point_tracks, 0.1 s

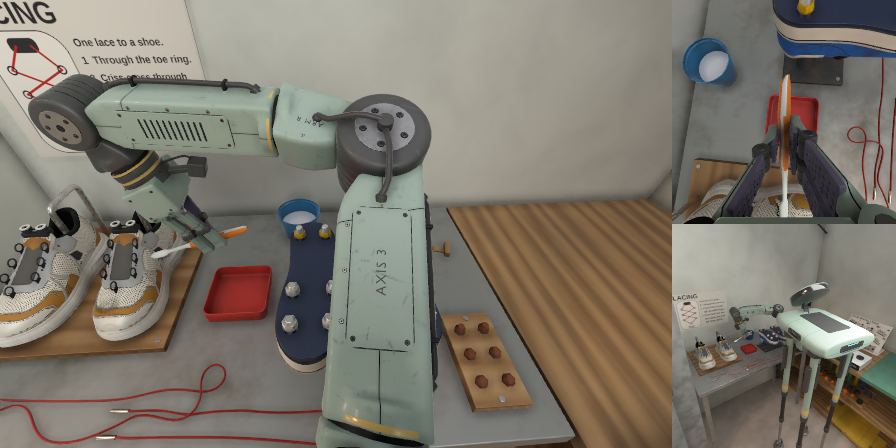R -219 24 527, 36 64 68, 15 68 -72, 11. Base. Head 6 40. Camera 518, 0 -77 -64
0: (158.8, 187.2, 0.445)
1: (211.9, 230.3, 0.538)
2: (209.2, 242.8, 0.515)
base: (0.000, 0.000, 0.000)
head: (0.100, 0.699)

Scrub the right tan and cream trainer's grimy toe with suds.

0: (125.6, 203.6, 0.415)
1: (180.8, 252.9, 0.502)
2: (177.3, 261.9, 0.487)
head: (0.100, 0.696)
